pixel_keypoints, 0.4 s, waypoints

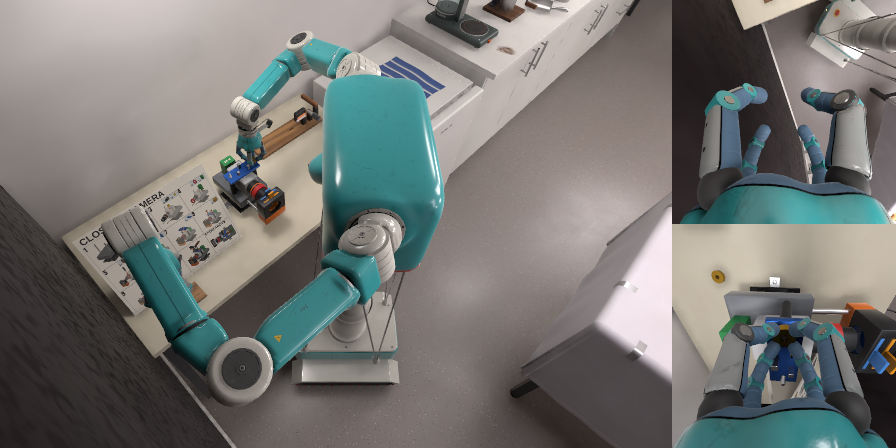R -289 -226 1432, -8 54 84, 3 84 -54, 19, tips 0 -16 123, 16 0 123, 0 16 123, -16 0 123. L -345 133 862, -4 56 83, 28 -79 55, 53, tips 0 33 123, 33 0 123, 0 -33 123, -33 0 123. Base. Camera 2064, 4 -56 -83

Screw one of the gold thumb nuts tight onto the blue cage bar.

R412363500419399496413403504t500515492i481499490m500482490r519499489 L315552500342574498326615502t500500500i500500500m500500500r500500500 B500500499
